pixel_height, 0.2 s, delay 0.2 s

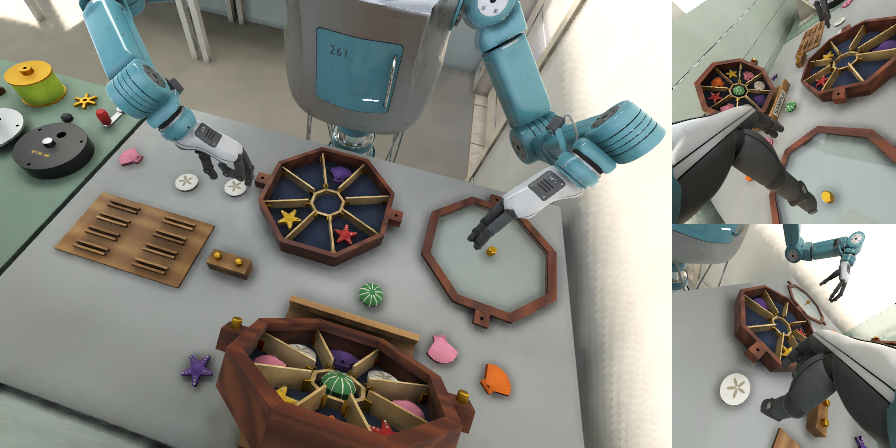R -179 545 455, 0 100 -1, 98 0 -20, 38, tips 15 10 124, 15 83 125, 6 43 74. L 335 497 329, 0 100 0, 87 0 50, 96, tips 15 12 123, 21 -106 124, 4 -106 125. Base. Camera 629, 6 84 54, 100 -7 0

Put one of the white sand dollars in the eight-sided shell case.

R183163078500533500501t500500500i500500500m500500500 L498225132500500500500 B500500500
